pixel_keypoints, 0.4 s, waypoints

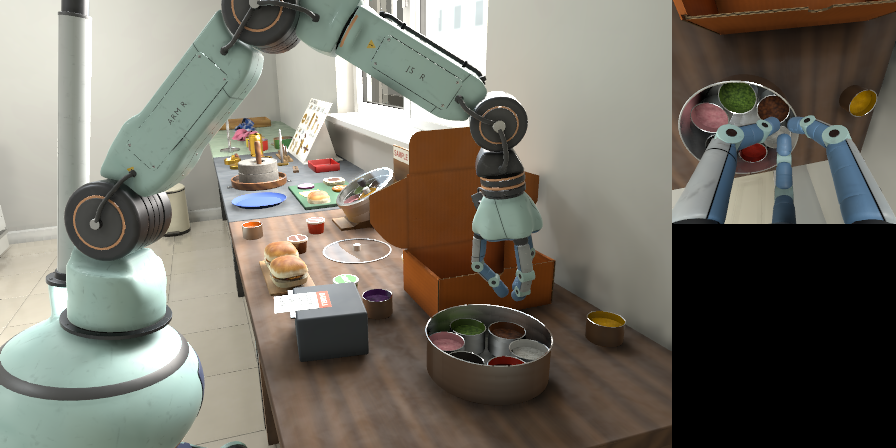R 265 95 766, 19 93 30, 92 -6 -39, 11, tips 0 -14 147, 12 7 147, -12 7 146. Base. Camera 444, -5 -95 -30

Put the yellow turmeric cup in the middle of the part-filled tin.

R683476516682591502703581523t500500500i501501500m500500500
